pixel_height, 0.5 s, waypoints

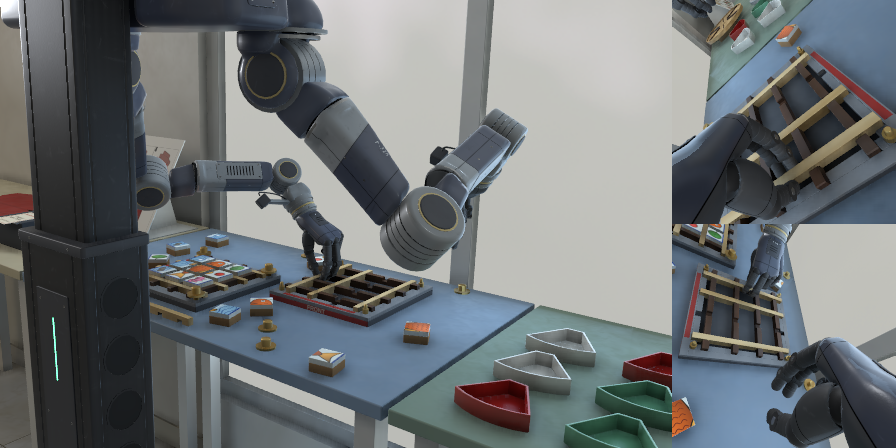R 218 318 1251, 0 100 0, -40 0 92, 18, tips 15 30 124, 24 64 126, 7 64 125, -10 40 66, -22 39 60. L -22 458 1465, 5 100 -1, -78 4 62, 8, tips 15 -35 124, 24 -58 125, 6 -58 125, -10 -43 56, -22 -42 51. Base. Camera 491, 1 23 97, 100 -2 0

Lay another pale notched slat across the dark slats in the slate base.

R447238173500500500501t500501500i500500500m500500500r500500500l500500500 L320273034500500500502t500502500i500498500m500498500r500500500l500500500 B500500500
